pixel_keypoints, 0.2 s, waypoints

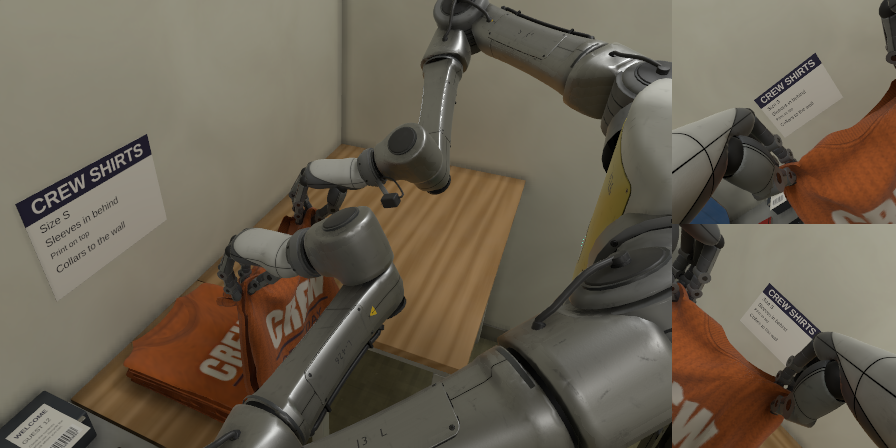R -52 -13 924, -36 67 65, -91 -41 -8, 7, tips 16 38 135, 26 61 137, 5 60 137, -12 55 131. L -137 93 771, -36 67 65, 84 54 -8, 0, tips 17 -43 134, 26 -59 137, 3 -56 136, -11 -51 131. Base. Camera 854, 0 -83 -56

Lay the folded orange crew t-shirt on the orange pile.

R496418502477492501468487502t507546475i494473487m501483491r500495498 L434513502418595502407584502t506460477i492529486m502514492r500499501 B500500500
